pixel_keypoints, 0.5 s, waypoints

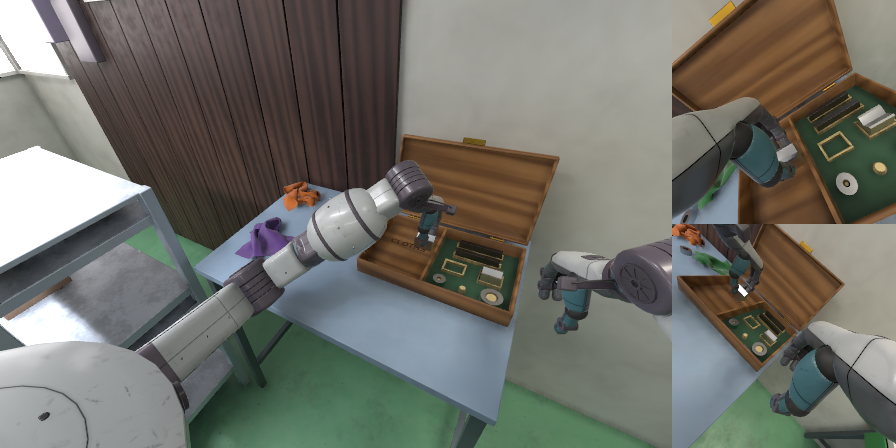R 417 159 595, 7 79 62, 22 -61 76, 55, tips 21 20 153, 30 95 154, 5 96 154. L 257 32 888, 8 79 61, -53 55 -64, 29, tips 22 -33 153, 30 -82 155, 6 -83 154. Base. Camera 1554, -8 -79 -61

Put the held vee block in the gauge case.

R771575409745670421733620420t500500500i500500500m500500500 L627480473618538480622526470t504465488i499524492m500511495 B500500500
